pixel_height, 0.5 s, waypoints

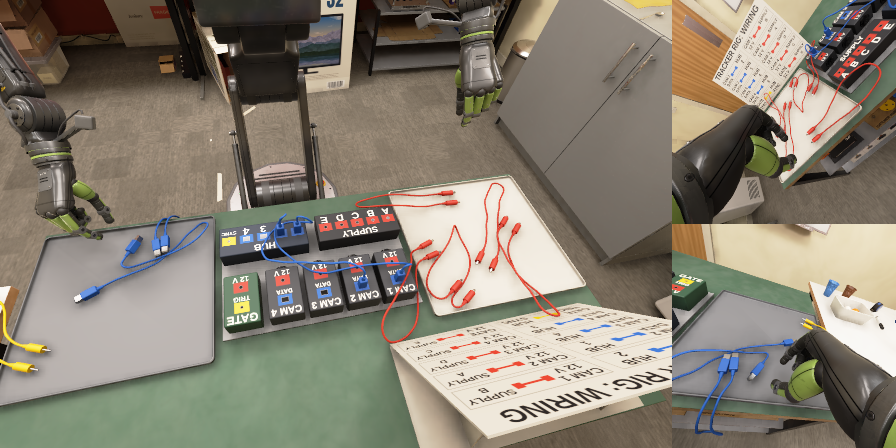R -452 556 359, 33 94 -11, -5 -10 -99, 15, tips 15 25 125, 15 68 126, 6 43 74, -10 40 66, -21 39 60. L 300 425 589, 17 99 1, -4 0 100, 12, tips 15 -27 124, 15 -66 125, 6 -43 74, -10 -41 66, -21 -39 59. Base. Camera 625, 4 82 56, 100 -5 0

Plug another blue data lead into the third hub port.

R099226068500500500501t499500500i500500500m500500500r500500499l500500500 L460114203500500499501t500500500i500500500m500500500r500500499l501501499 B499474497
